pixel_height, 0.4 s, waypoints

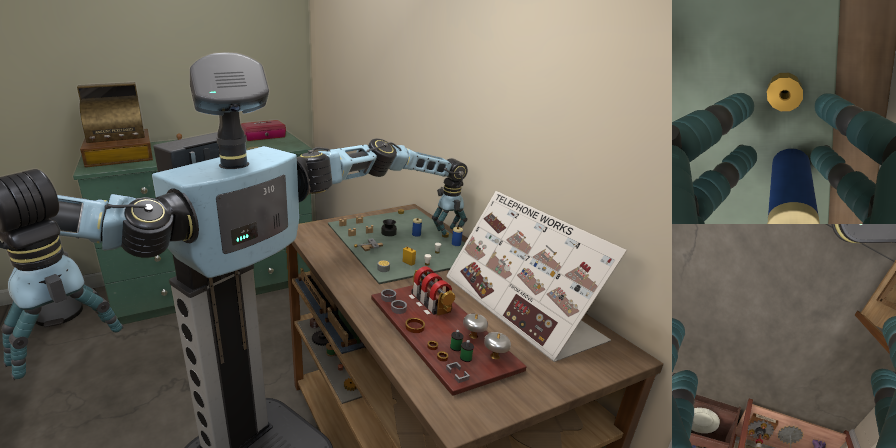R -401 423 532, 0 100 1, 67 -1 74, 112, tips 19 -66 131, 19 66 131, -19 66 131, -19 -66 131. L 400 687 1474, 0 100 -1, 96 0 27, 35, tips 19 25 131, 19 -25 131, -19 -25 131, -19 26 131. Base. Camera 735, 0 41 91, 100 1 0

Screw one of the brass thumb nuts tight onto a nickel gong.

R064339312t500500500i500500500m500500500r500500500 L447234022501500500501t500500500i500500500m500499500r500500500 B500500500
